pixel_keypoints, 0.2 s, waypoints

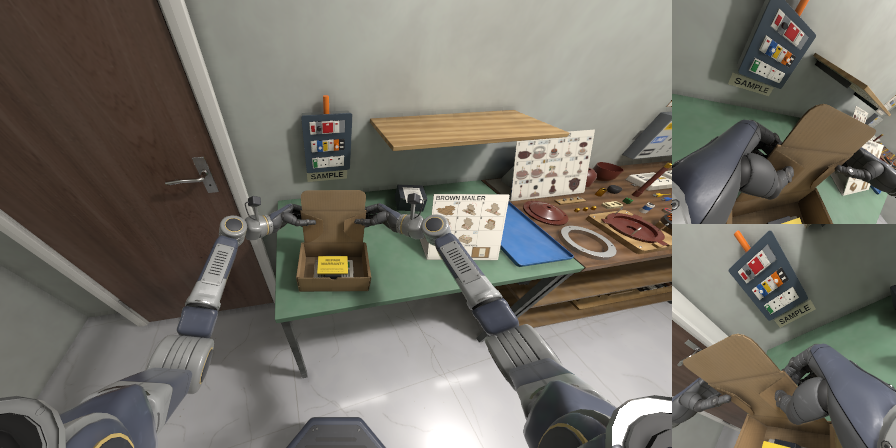R 69 -13 720, -94 26 23, 2 -63 77, 2, tips 15 42 121, 21 58 124, 4 59 124, -13 59 122, -28 59 109. L -75 -11 719, 94 27 21, -2 67 -74, 3, tips 15 -41 122, 22 -59 125, 4 -59 124, -12 -58 122, -28 -58 109. Base. Head 0 43. Camera 668, 0 -73 -68

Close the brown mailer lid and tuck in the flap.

R558485480521500492520496481t503518492i499488496m500495498r500496498l500499500 L438482484475499494475495483t502477489i499515494m500507497r500503499l500501500 B500500500
